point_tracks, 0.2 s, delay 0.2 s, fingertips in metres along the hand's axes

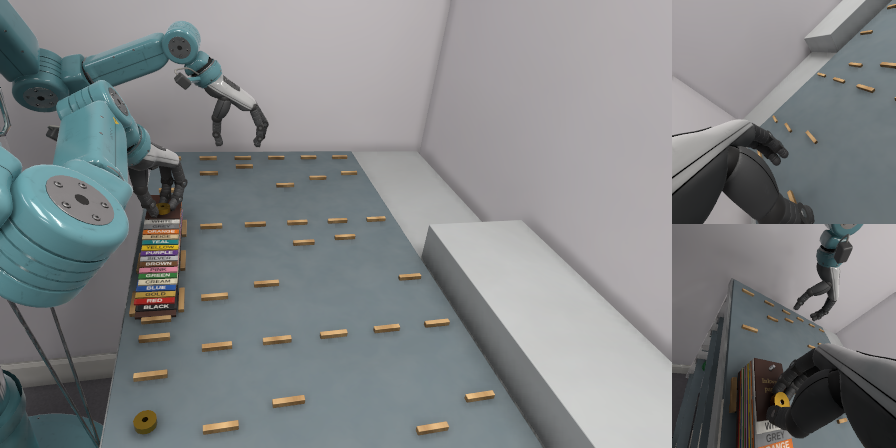R -300 -31 811, -9 84 53, 43 -44 79, 14, tips 15 33 123, 23 61 124, 6 64 124. L -212 -183 1034, -10 85 52, -96 5 -26, 66, tips 15 -7 124, 21 -87 126, 4 -87 125. Base. Camera 512, 10 -85 -52
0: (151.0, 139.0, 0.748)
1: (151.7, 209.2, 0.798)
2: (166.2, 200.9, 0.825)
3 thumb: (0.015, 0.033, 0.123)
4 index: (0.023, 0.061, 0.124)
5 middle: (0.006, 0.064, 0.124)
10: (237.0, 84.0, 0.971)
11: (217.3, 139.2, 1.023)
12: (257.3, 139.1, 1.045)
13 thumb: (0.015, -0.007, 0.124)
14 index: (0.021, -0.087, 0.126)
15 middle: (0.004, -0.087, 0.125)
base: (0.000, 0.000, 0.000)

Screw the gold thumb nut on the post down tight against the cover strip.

0: (151.2, 139.0, 0.748)
1: (153.8, 206.9, 0.804)
2: (164.3, 203.1, 0.818)
3 thumb: (0.019, 0.062, 0.110)
4 index: (0.021, 0.048, 0.120)
5 middle: (0.005, 0.047, 0.117)
10: (237.1, 83.9, 0.972)
11: (217.4, 139.1, 1.023)
12: (257.4, 139.1, 1.045)
